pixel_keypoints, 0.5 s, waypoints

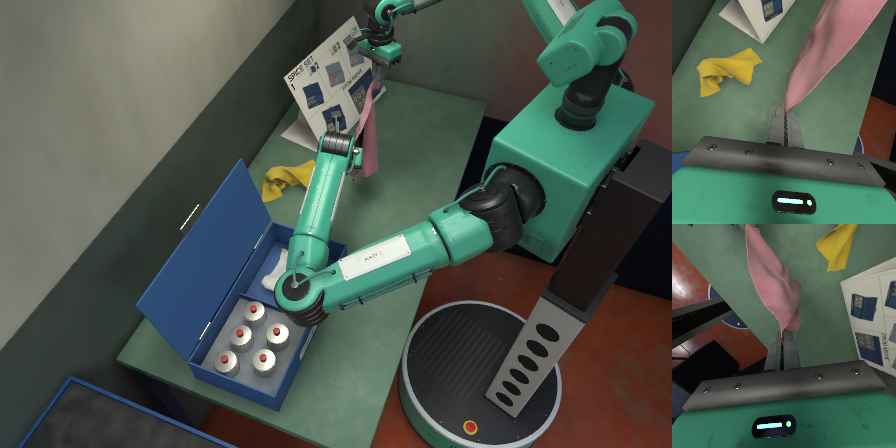R 113 -378 1429, 3 69 72, -68 -52 52, 2. L 19 -164 1443, 8 5 100, 99 11 -9, 2. Base. Camera 2135, -1 -62 -78

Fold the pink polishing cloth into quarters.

R539228520539289523534286519 L499360475505395473499393473 B500500500
